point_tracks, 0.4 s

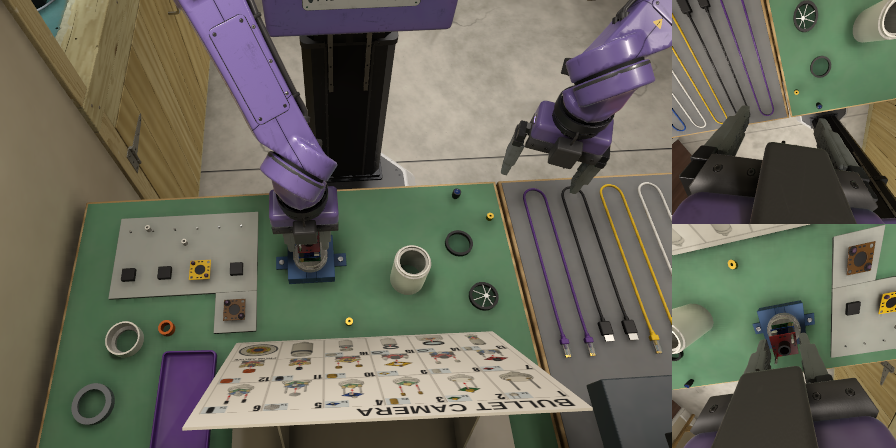R -45 26 781, 0 46 89, -100 6 -2, 42. L 314 -78 743, 0 47 88, -94 -29 16, 94. Base. Camera 796, 0 -46 -89
0: (302.3, 201.3, 0.675)
1: (326.5, 237.8, 0.782)
2: (287.7, 240.0, 0.780)
10: (574.8, 120.6, 0.636)
11: (503.6, 161.8, 0.752)
12: (579.1, 182.1, 0.734)
base: (0.000, 0.000, 0.000)

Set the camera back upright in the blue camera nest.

0: (300.6, 194.3, 0.660)
1: (328.1, 232.4, 0.767)
2: (283.4, 234.9, 0.765)
10: (574.8, 120.7, 0.636)
11: (503.5, 161.9, 0.752)
12: (579.0, 182.2, 0.734)
